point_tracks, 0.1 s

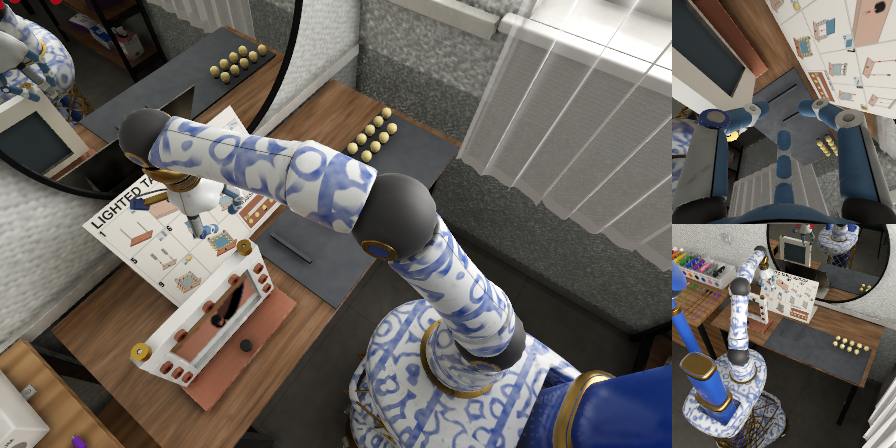R -228 -19 716, 4 36 93, 17 -92 35, 39, tips 0 -27 146, 24 13 147, -24 14 147. Base. Camera 905, 0 -51 -86
0: (190.7, 184.1, 0.604)
1: (211.5, 227.3, 0.705)
2: (220.2, 199.0, 0.726)
3: (0.000, -0.027, 0.146)
4: (0.024, 0.013, 0.147)
5: (-0.024, 0.014, 0.147)
base: (0.000, 0.000, 0.000)

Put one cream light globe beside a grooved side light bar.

0: (217.8, 163.2, 0.645)
1: (237.6, 205.7, 0.748)
2: (240.7, 179.0, 0.768)
4: (0.025, 0.013, 0.146)
5: (-0.024, 0.015, 0.146)
